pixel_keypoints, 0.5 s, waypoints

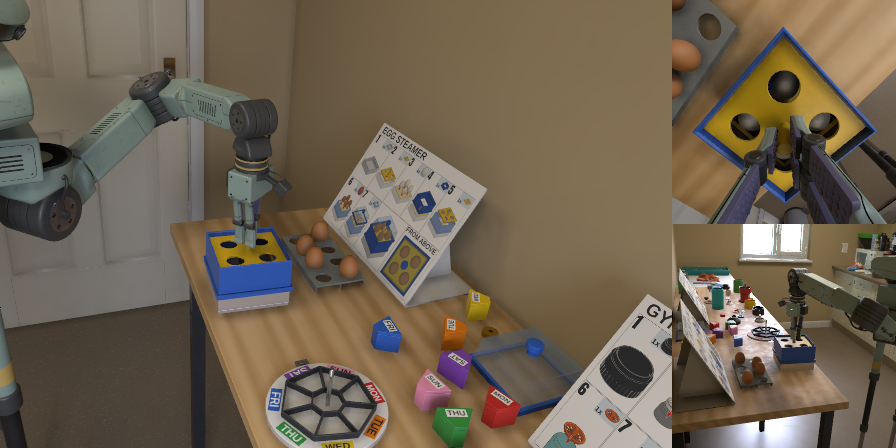R -178 22 1179, -11 88 46, -42 38 -82, 12. Base. Camera 716, 11 -88 -46

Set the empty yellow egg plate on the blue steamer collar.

R415436500421505514403526487 B500500500
